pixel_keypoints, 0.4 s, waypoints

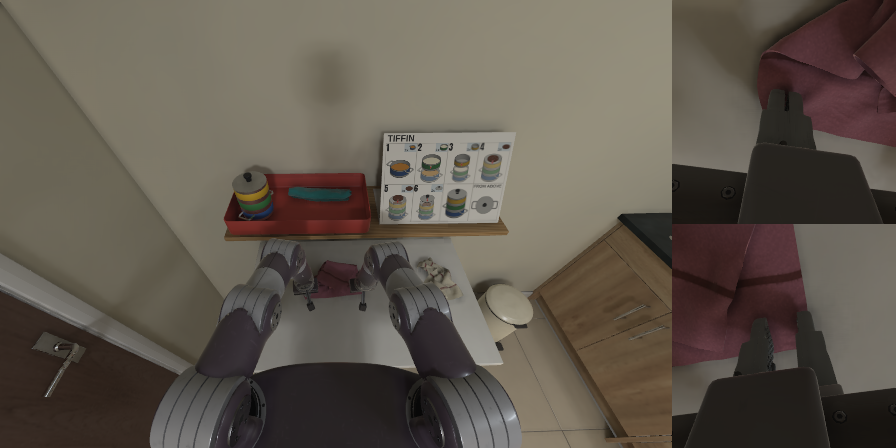R 97 277 1078, -5 38 92, 99 -10 10, 22. L -122 293 1064, -3 49 87, 99 -9 9, 2. Base. Head 0 48. Camera 1012, 0 -67 -75

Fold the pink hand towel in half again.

R524587502516596502525594502 L469589500472600499469601500 B500500500
